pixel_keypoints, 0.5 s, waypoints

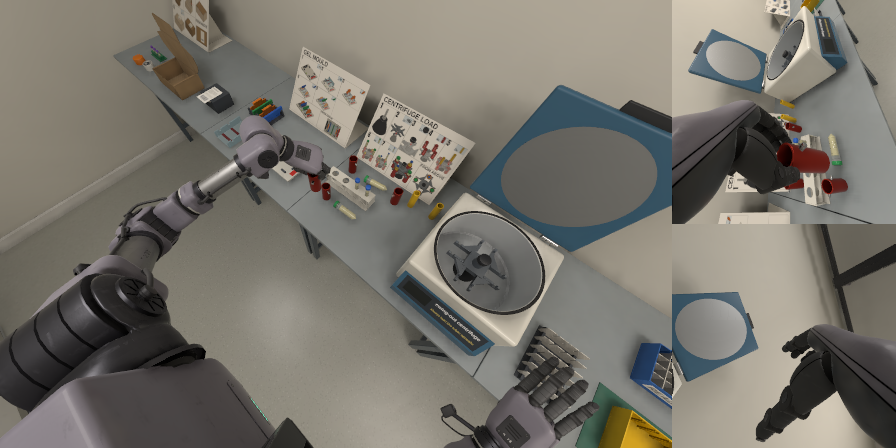R 394 304 449, 90 -21 37, 0 -86 -51, 96, tips 15 -12 123, 26 105 124, 5 106 125, -16 106 122, -40 102 103. L -69 -158 746, 8 8 99, -98 -19 10, 30, tips 15 -22 124, 22 -68 126, 5 -67 125, -12 -43 55, -28 -40 51. Base. Camera 930, 0 -43 -90

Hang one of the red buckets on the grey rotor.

R665787500i500500500r500500500 L469403499471422498483425500t504459484i498525490m500517493r500500500l500500500 B508490477
